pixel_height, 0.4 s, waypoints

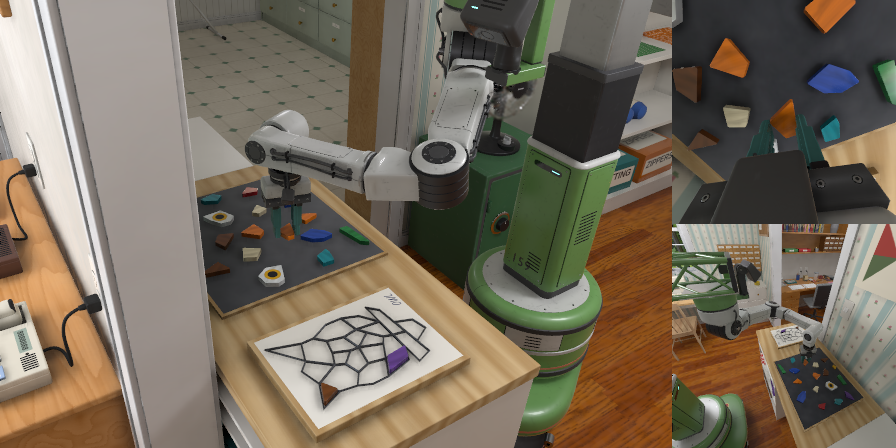R -86 748 1115, 0 100 0, 95 1 30, 31. Base. Camera 818, 1 55 84, 100 -3 0

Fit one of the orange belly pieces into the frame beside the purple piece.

R310248071500414499494 B500500500
